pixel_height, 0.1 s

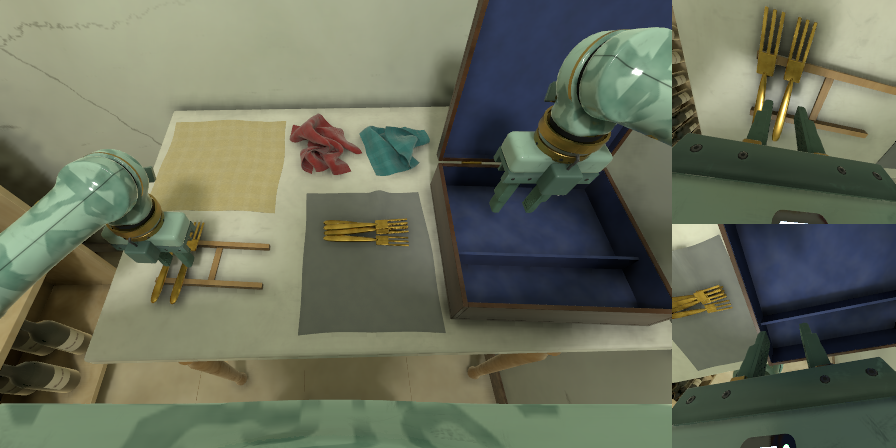R 268 397 285, 0 100 0, 100 0 -1, 40. L -282 521 252, 0 100 0, 100 0 -4, 29. Base. Head 0 58. Camera 566, 0 85 53, 100 0 0

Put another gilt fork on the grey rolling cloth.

L179261033500500500501
